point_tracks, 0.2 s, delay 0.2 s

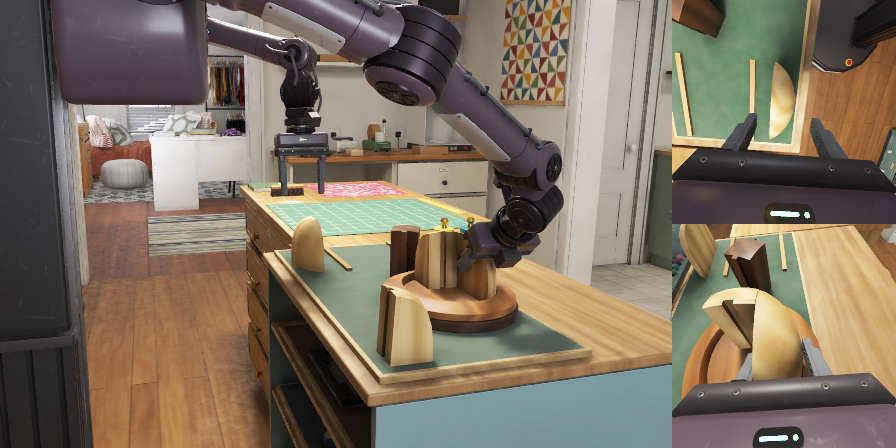R 253 70 1110, -21 47 86, 96 -6 27, 48. L -72 -76 1360, 3 100 9, -96 6 -28, 71. Base. Camera 382, 1 -98 -20
0: (507.0, 231.4, 1.007)
1: (459.6, 263.7, 1.101)
2: (494.0, 260.8, 1.119)
10: (299.9, 132.7, 1.349)
11: (281.4, 189.1, 1.347)
12: (322.2, 187.3, 1.373)
base: (0.000, 0.000, 0.000)

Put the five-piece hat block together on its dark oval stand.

0: (507.3, 231.4, 1.007)
1: (456.5, 264.0, 1.100)
2: (497.5, 260.7, 1.121)
10: (299.9, 132.7, 1.349)
11: (281.4, 189.1, 1.347)
12: (322.3, 187.4, 1.373)
